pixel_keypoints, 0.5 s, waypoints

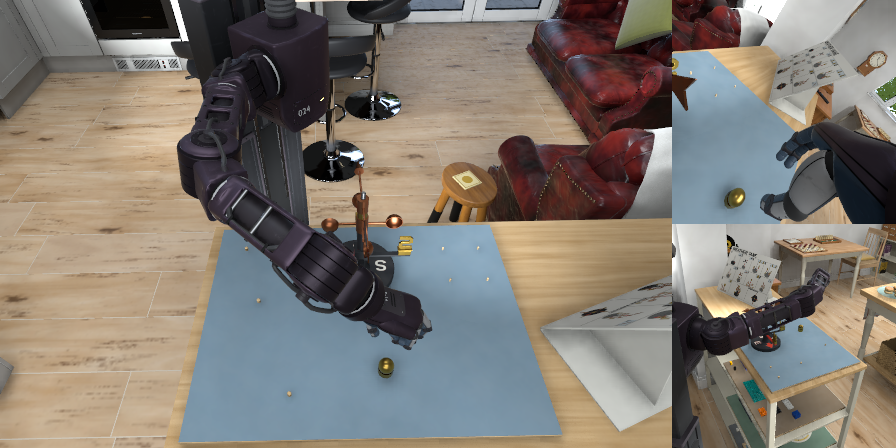R 84 157 619, 1 67 74, 100 -1 0, 38, tips 13 13 104, 20 65 105, 5 64 105, -8 34 55, -18 33 50. Base. Camera 721, -1 -67 -74

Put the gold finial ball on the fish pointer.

R554665666531715643565713644t500500500m500500500r500500500l500500500 B500500500
